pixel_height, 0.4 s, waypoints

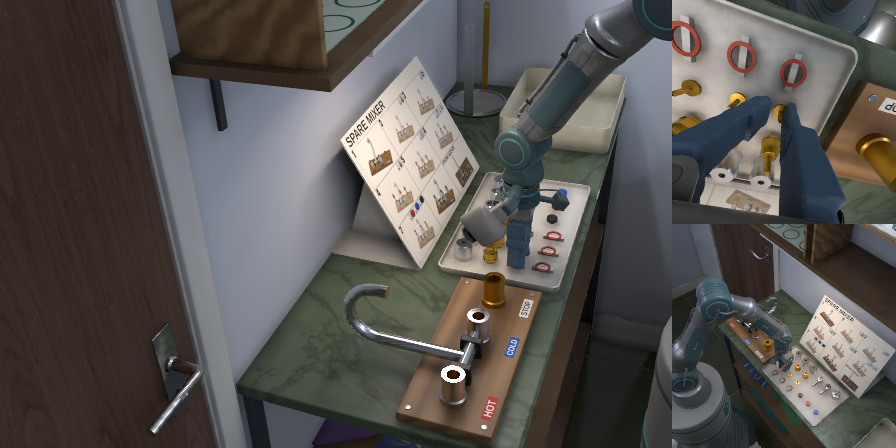R 276 902 1213, 0 100 0, -41 0 -91, 17. Base. Camera 924, -4 55 84, 100 8 0

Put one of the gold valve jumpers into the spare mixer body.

R516259022500500500483 B500500500
